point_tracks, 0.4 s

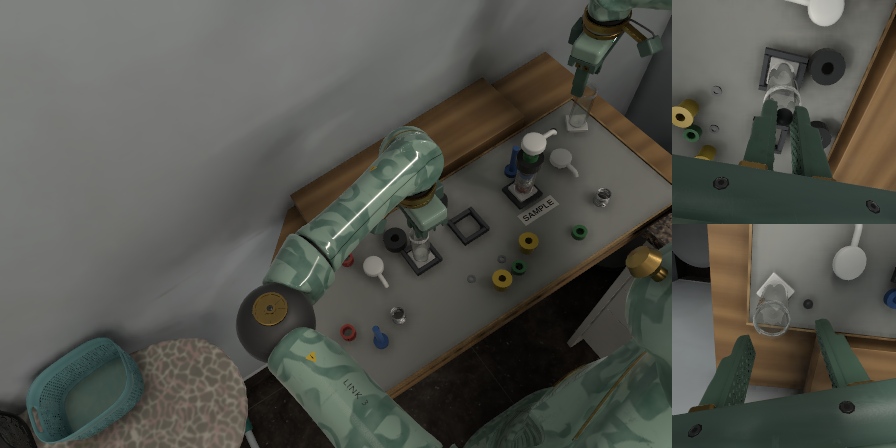R 460 -268 967, 19 46 87, -62 74 -25, 53. L 140 3 908, 18 45 88, -50 -73 47, 14. Base. Camera 978, -19 -45 -87
0: (602.1, 26.2, 0.862)
1: (595.5, 64.0, 0.976)
2: (575.5, 90.7, 0.957)
10: (412.7, 190.2, 0.803)
11: (410.6, 217.9, 0.916)
12: (421.7, 232.1, 0.900)
base: (0.000, 0.000, 0.000)

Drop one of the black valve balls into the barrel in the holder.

0: (605.8, 29.2, 0.875)
1: (599.0, 66.0, 0.989)
2: (579.4, 92.5, 0.970)
10: (412.2, 190.3, 0.803)
11: (410.8, 218.8, 0.915)
12: (420.7, 231.5, 0.901)
